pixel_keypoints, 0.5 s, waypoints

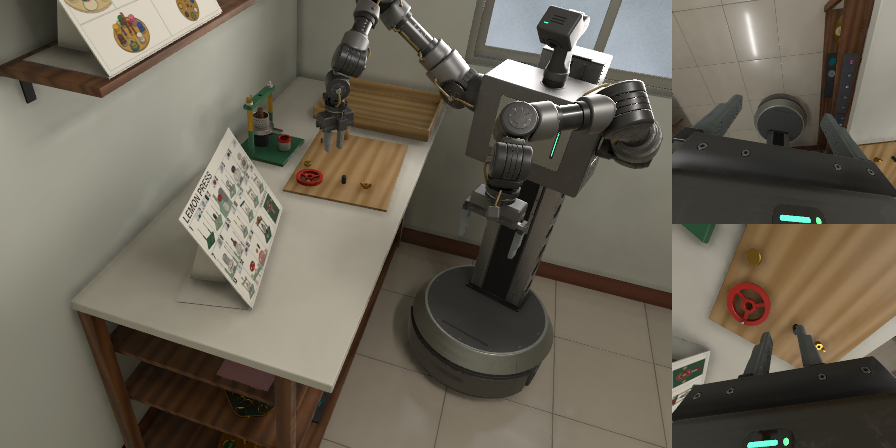R -8 -247 1718, -6 78 62, 83 -31 46, 34. L 340 37 1218, -5 78 62, -79 -41 46, 110. Base. Camera 1001, 5 -78 -62

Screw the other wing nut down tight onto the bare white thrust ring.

R534377504527432500533419508 L662459500 B500500500
